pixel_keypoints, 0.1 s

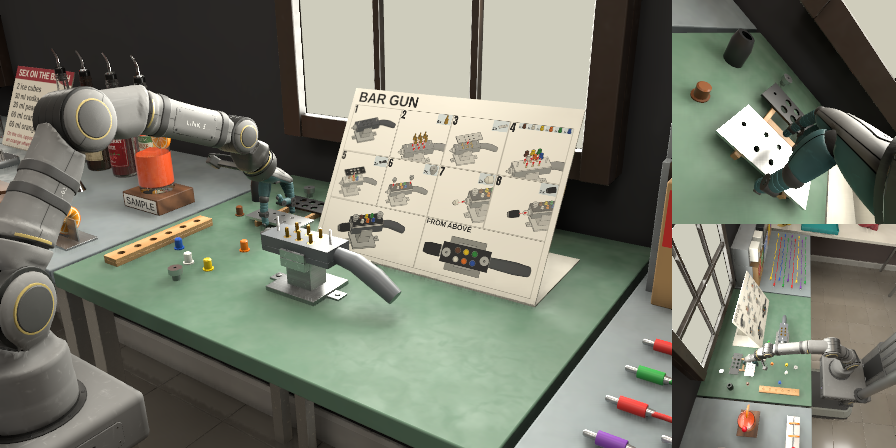R -112 -19 1353, 5 93 37, 62 -32 72, 45, tips 13 0 105, 13 78 106, 6 37 62. Base. Camera 1284, -5 -93 -37

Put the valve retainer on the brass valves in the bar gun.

R438399501432494503452479499t500503500i500497500m500500500 B500500500
